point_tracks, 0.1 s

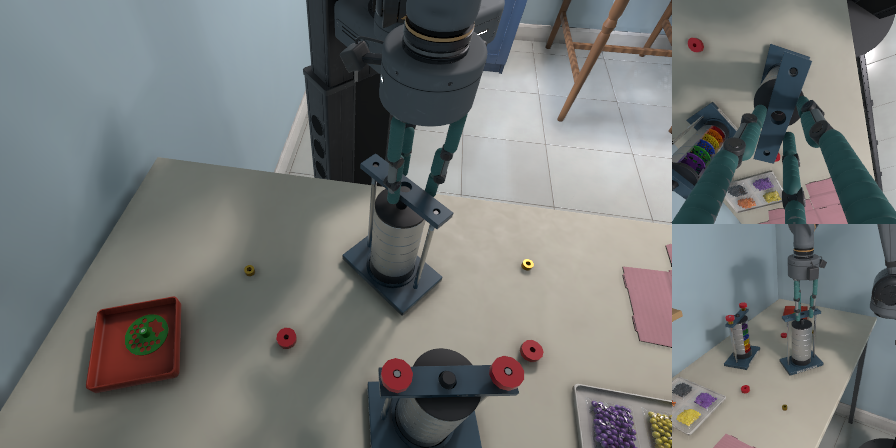R 99 -56 564, 2 59 81, -19 -79 58, 43. Base. Camera 657, -2 -59 -81
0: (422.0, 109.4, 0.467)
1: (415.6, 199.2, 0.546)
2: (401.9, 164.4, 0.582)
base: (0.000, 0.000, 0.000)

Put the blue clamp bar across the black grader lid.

0: (421.1, 114.4, 0.472)
1: (413.4, 198.6, 0.555)
2: (402.8, 171.4, 0.584)
